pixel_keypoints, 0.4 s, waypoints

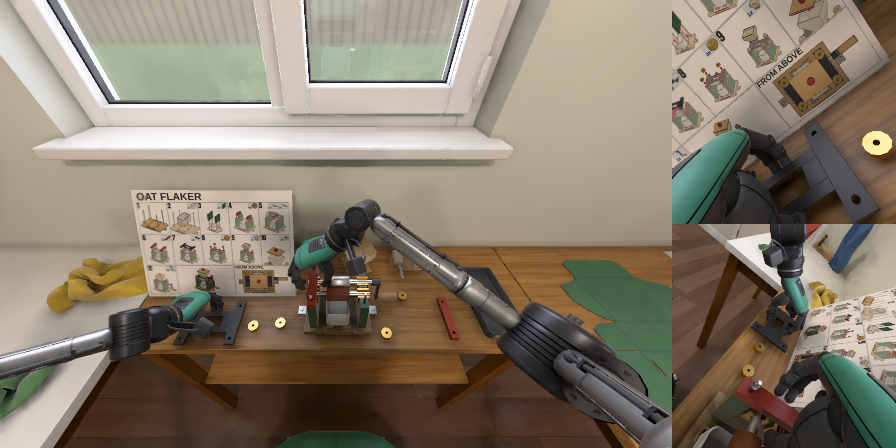R -54 141 534, 0 76 65, -100 0 0, 36, tips 15 21 124, 24 72 125, 7 73 126, -10 41 66, -21 39 60. L -318 248 572, 1 73 68, 0 68 -73, 48, tips 15 -15 124, 24 -78 125, 6 -79 125, -10 -43 56, -22 -42 51. Head 0 38. Camera 585, 0 -75 -66

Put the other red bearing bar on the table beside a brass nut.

R473535500485586500468586500t500507500i500492500m500490500r500500499l500500499 L355607500371659509380628491t501477495i499512498m500512497r500500500l500500500 E500500
